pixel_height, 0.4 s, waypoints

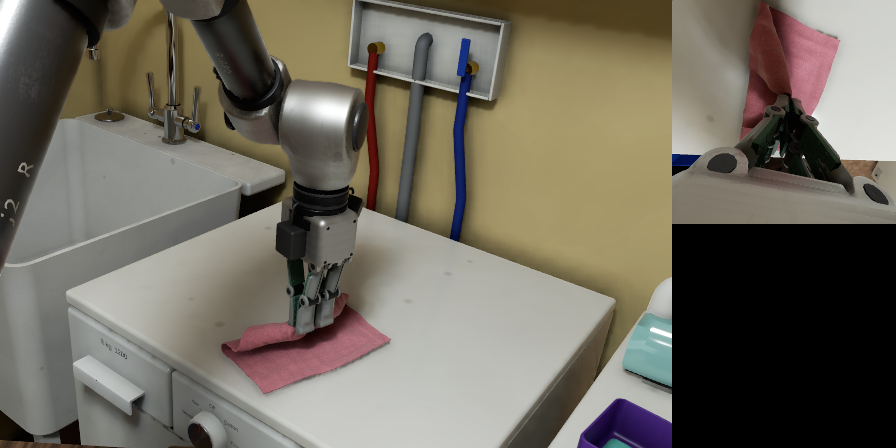R 6 467 738, 0 100 0, 62 0 -78, 2. Camera 524, 3 42 91, 100 -8 0

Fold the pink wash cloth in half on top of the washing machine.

R321344027500500500498
